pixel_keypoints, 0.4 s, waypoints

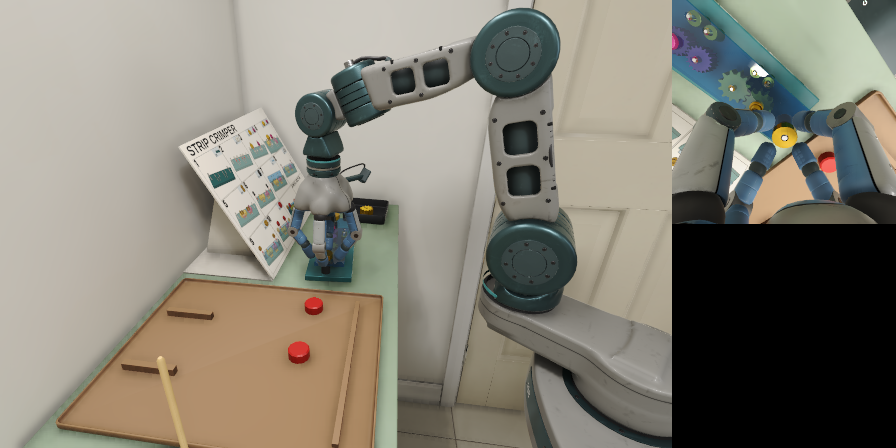R -21 52 739, 0 90 44, -13 43 -89, 34, tips 0 -27 157, 26 0 157, 0 26 157, -26 0 157. Base. Camera 1232, 0 -90 -44

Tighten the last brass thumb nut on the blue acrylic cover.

R487452499480532488497545511t500501500i500500500m500500500r500500500 B500500500
